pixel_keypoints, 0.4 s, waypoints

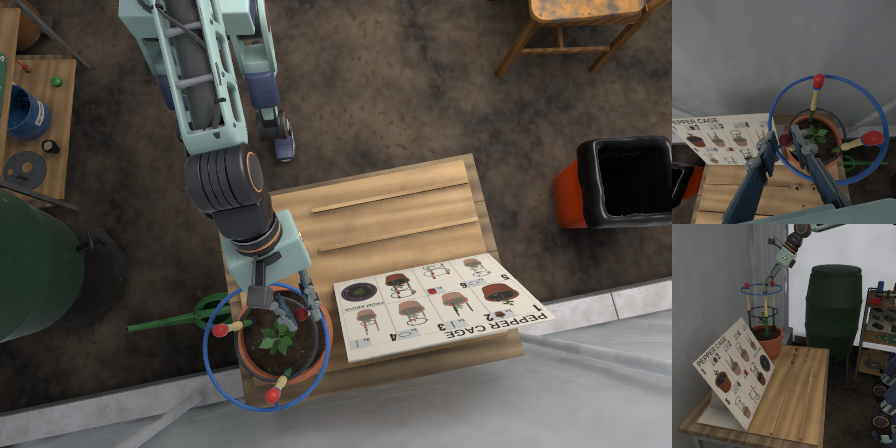R -54 136 675, 23 66 71, -92 39 -7, 27. Base. Camera 1097, 0 -17 -99

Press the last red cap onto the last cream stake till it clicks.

R428537453478599460435626457
